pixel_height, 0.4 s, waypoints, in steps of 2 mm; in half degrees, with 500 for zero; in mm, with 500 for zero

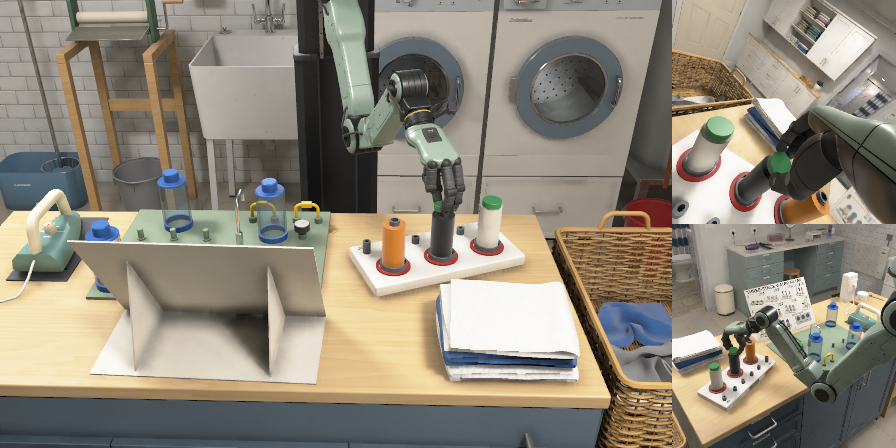R 217 696 1268, 5 98 -20, 30 -20 -93, 34, tips 20 29 149, 30 82 150, 8 82 150, -13 52 67. Camera 1725, -1 51 86, 100 2 0

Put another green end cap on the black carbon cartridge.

R443202512502500501485t501515496i499492498m500493498r500499501
